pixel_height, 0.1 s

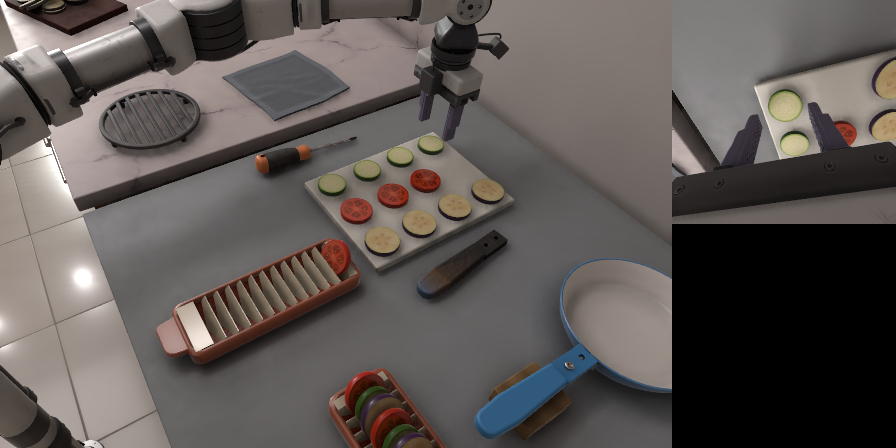R 195 528 728, 0 100 0, 52 0 -85, 56. Base. Camera 593, 2 74 67, 100 -3 0

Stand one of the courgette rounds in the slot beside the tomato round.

R435127056500500499500
